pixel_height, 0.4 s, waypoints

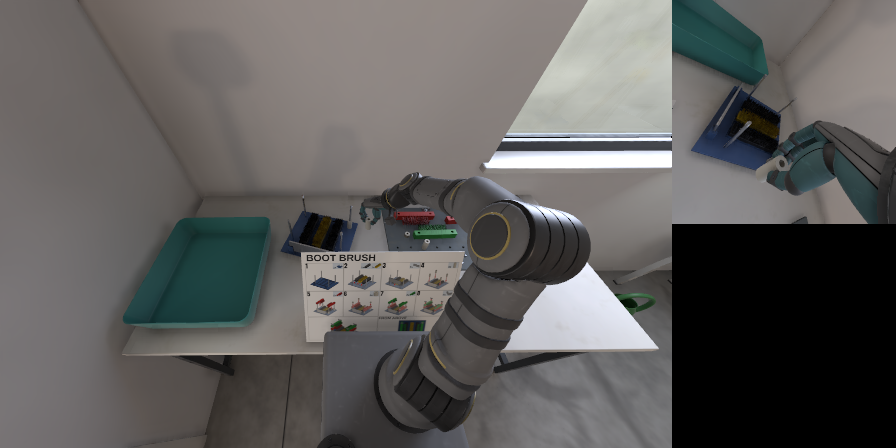R 110 557 485, 0 100 -1, -75 1 67, 12, tips 13 27 104, 20 53 106, 5 51 105. Base. Head 0 50. Camera 750, 0 77 64, 100 0 0

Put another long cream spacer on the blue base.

R342223188500515501488t501509497i499495498m500497498 B500499500 E498499
